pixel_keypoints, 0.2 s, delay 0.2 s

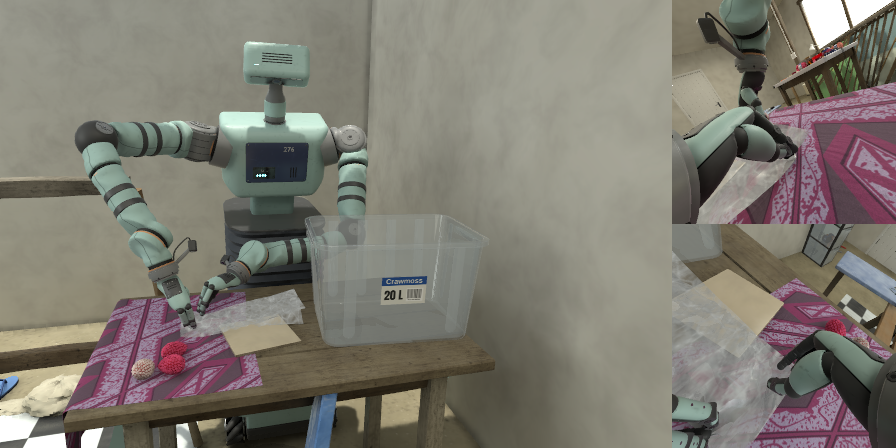R -330 219 1035, 14 77 63, 43 53 -74, 7, tips 13 26 104, 12 55 106, 6 37 63. L -339 214 1136, -50 86 -8, 22 22 95, 0, tips 10 -40 104, 18 -37 104, 3 -41 106. Camera 1109, 2 -97 -24

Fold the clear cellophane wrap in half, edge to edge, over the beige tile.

R335601501353649499355658504t500500500i500498500m500500500 L390564500367627500363626500t503492497i499506497m501506497
